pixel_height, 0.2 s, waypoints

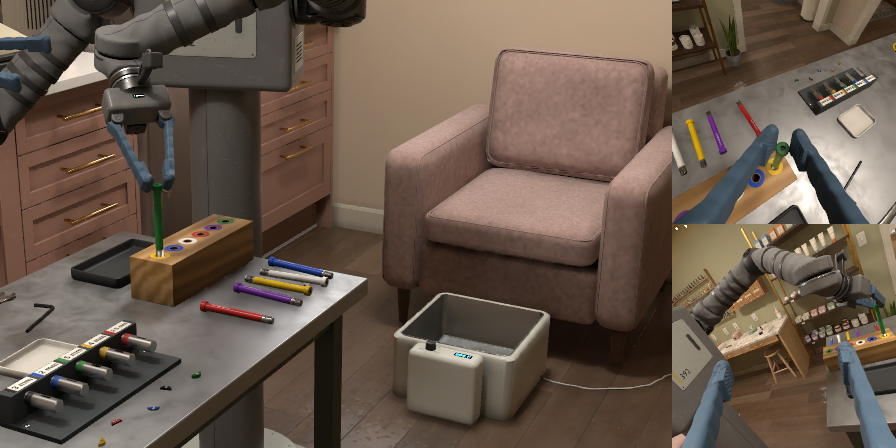R -529 359 1916, 99 7 -15, -16 32 -93, 124. L -264 475 1604, 31 66 -68, -91 -1 -42, 15. Camera 668, 0 32 95, 100 -1 0

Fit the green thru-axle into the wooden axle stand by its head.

L156186181500500500495
